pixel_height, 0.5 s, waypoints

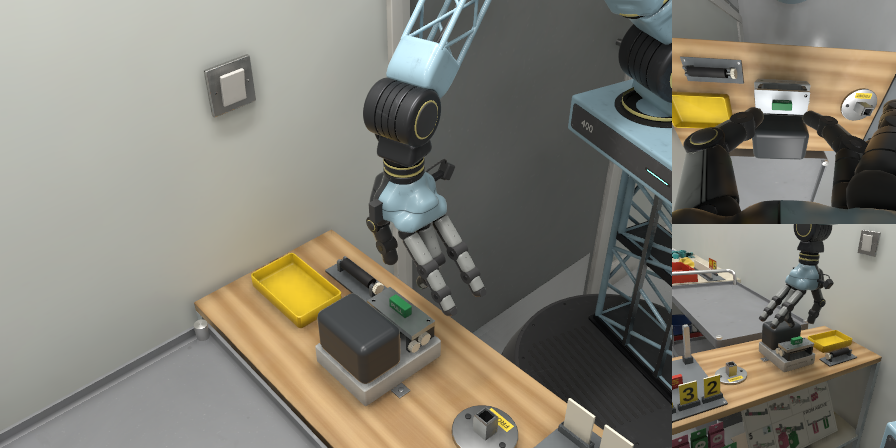R 60 802 933, 1 100 -1, 62 -1 -79, 54, tips 0 -41 176, 30 125 157, 0 37 178, -30 125 157. Camera 975, -4 61 79, 100 7 0

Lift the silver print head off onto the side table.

R399291122500500500501t500500500i500500500m500500500r500500500
